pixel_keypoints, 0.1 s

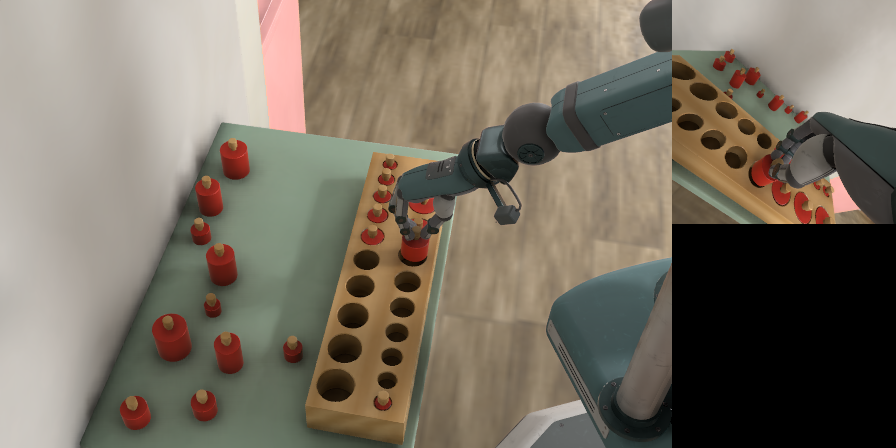R 114 7 1253, -7 64 76, -96 -24 11, 5, tips 15 36 125, 24 56 125, 7 57 125. Base. Camera 1062, -2 -66 -75

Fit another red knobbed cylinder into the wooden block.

R593418500587508500573503500t500509498i499496499m500495498 B500500500
